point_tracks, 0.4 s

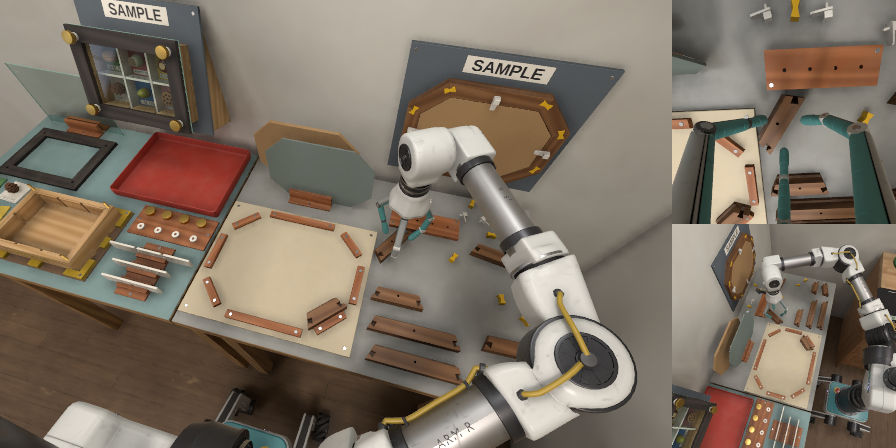R 150 39 802, 0 55 84, 68 61 -40, 58, tips 0 -36 199, 30 18 199, -31 18 199. Base. Camera 1583, 1 -55 -84
0: (405.1, 210.4, 0.702)
1: (384.4, 228.8, 0.818)
2: (408.5, 249.0, 0.787)
3: (0.000, -0.036, 0.199)
4: (0.030, 0.018, 0.199)
5: (-0.031, 0.018, 0.199)
base: (0.000, 0.000, 0.000)

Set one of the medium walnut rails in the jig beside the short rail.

0: (403.0, 216.0, 0.722)
1: (383.1, 233.3, 0.838)
2: (406.6, 253.2, 0.806)
3: (0.000, -0.035, 0.199)
